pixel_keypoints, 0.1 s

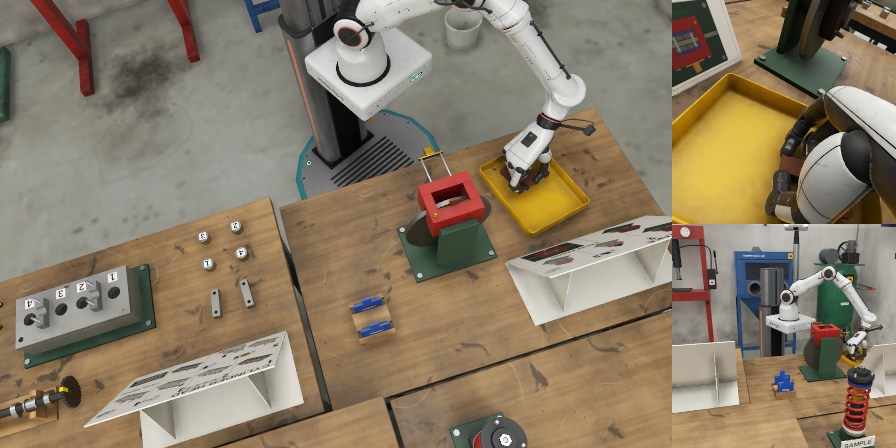R 578 -112 1577, 27 64 71, -87 48 -10, 7, tips 24 46 154, 27 85 157, 9 64 89, -14 61 80, -31 60 73. Camera 1440, -14 -44 -89

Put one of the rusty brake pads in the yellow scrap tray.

R691399500694441499688445500t500499500i500500500m500500500r500500499l501500500
